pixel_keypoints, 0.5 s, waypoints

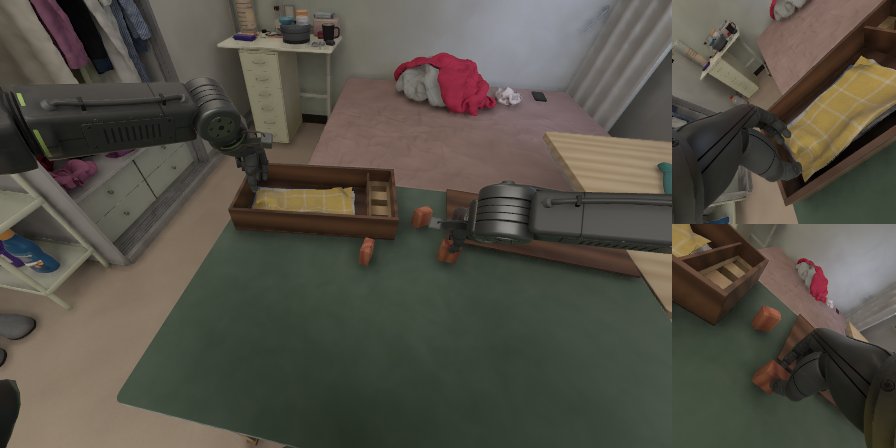R 235 40 557, 0 69 72, 27 -69 67, 7, tips 13 26 104, 13 53 105, 5 37 56, -8 33 51, -18 33 46. L -169 -93 598, -1 77 63, -8 63 -77, 35, tips 13 -16 105, 20 -63 105, 6 -63 106, -8 -34 56, -17 -33 50. Base. Camera 480, 0 -69 -72

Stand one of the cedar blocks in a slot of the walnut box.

R642441455620520466619509458t501513496i502485495m500500498r500501498l500501498 L411352500418445496425424504t500500500i500501500m500500500r500500500l500500500 B500500500
